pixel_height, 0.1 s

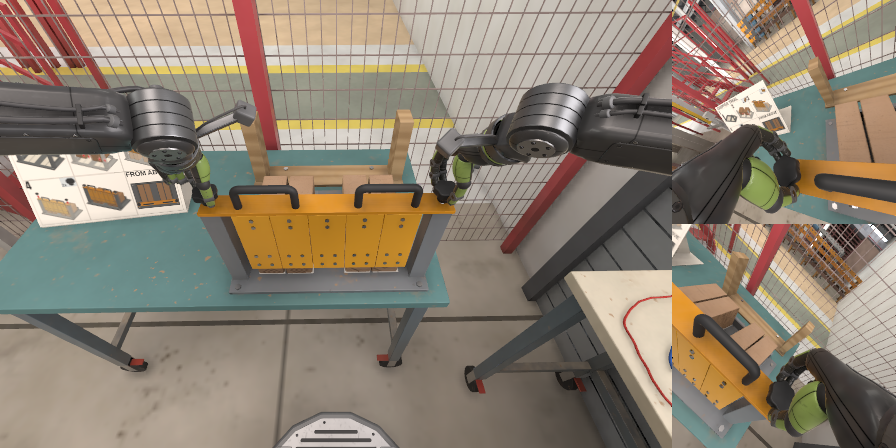R 204 378 403, 1 100 0, -20 0 98, 37, tips 15 19 125, 24 71 125, 6 73 125, -10 43 56, -22 42 51. L -242 380 397, 0 100 0, 56 0 -83, 38, tips 14 -20 124, 24 -73 125, 6 -73 125, -10 -43 56, -22 -42 51. Base. Head 0 50. Camera 684, 0 77 64, 100 0 0

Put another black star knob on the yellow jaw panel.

R445187306501550500485t502517497i499491498m500491497r500499500l500500500 L203190304501549501486t499483496i499509498m500510497r500501500l501501501 B500500500
